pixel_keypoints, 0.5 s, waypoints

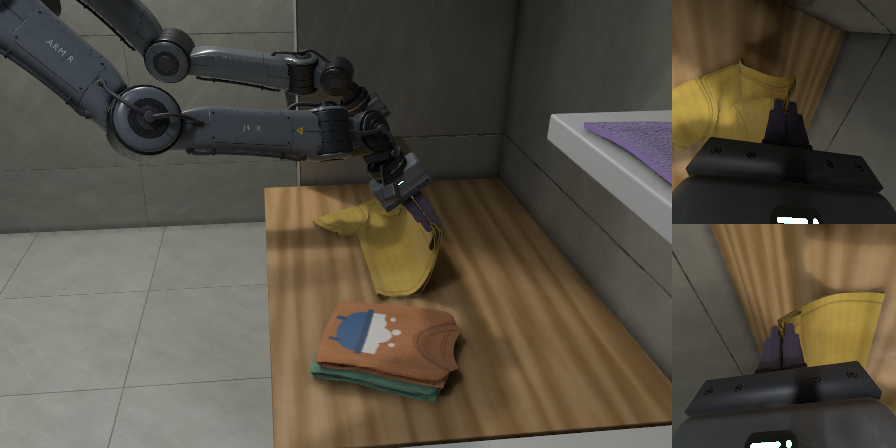R 168 -6 1196, 58 69 42, -80 57 18, 7. L 124 -178 1542, 58 69 42, 80 -56 -18, 6. Base. Camera 1484, 0 -89 -45

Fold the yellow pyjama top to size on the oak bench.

R550426501594489500580505501 L519327500552382500546390500 B500499500
